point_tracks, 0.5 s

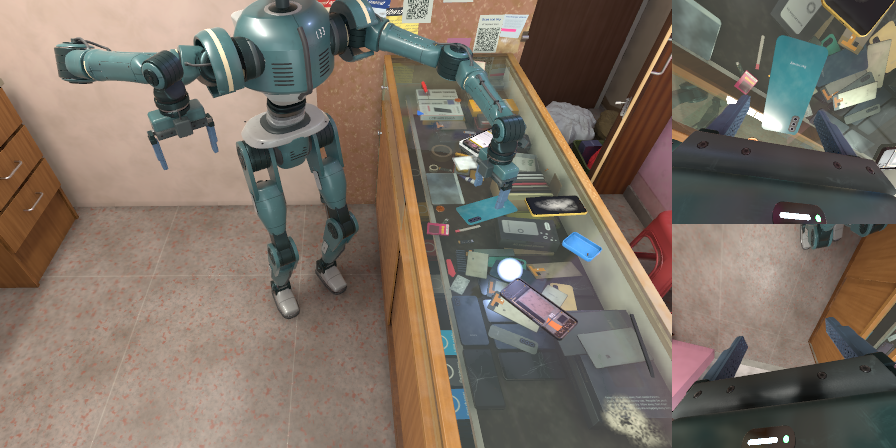R -340 -161 1027, 2 70 72, 86 -38 35, 110. L 422 -86 1219, 2 69 72, 35 67 -65, 90. Base. Camera 882, -2 -70 -72
0: (174.2, 108.5, 0.941)
1: (160.8, 163.3, 1.005)
2: (215.2, 145.1, 1.050)
10: (498.5, 157.2, 1.132)
11: (499.6, 204.8, 1.183)
12: (476.5, 179.7, 1.255)
base: (0.000, 0.000, 0.000)

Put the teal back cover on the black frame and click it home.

0: (174.2, 108.6, 0.941)
1: (160.8, 163.4, 1.005)
2: (215.2, 145.1, 1.050)
10: (498.5, 161.6, 1.139)
11: (499.4, 208.7, 1.190)
12: (476.8, 183.4, 1.262)
